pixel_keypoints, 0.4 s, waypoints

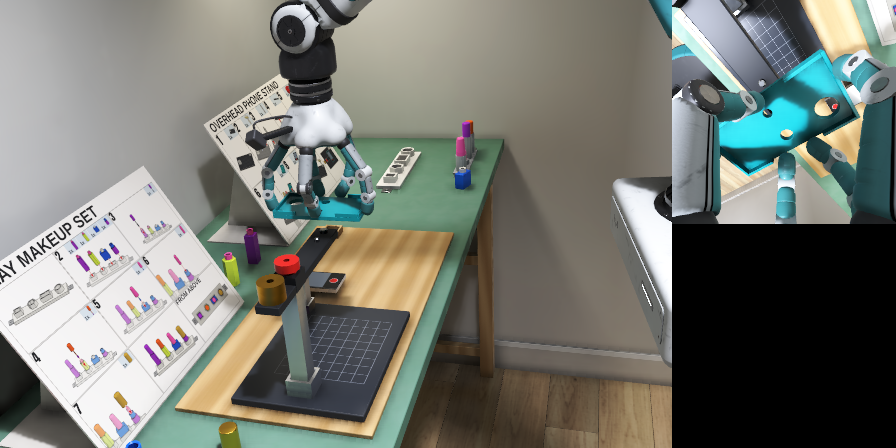R -18 -40 1085, 10 89 44, 30 -45 84, 54, tips 0 -41 145, 71 -24 147, 16 27 145, -16 27 145, -71 -24 147. Base. Camera 670, -10 -90 -42

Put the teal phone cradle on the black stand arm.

R473371493476500499489474488t500509498i477508501m502485495r499484495l523508501 B500500500
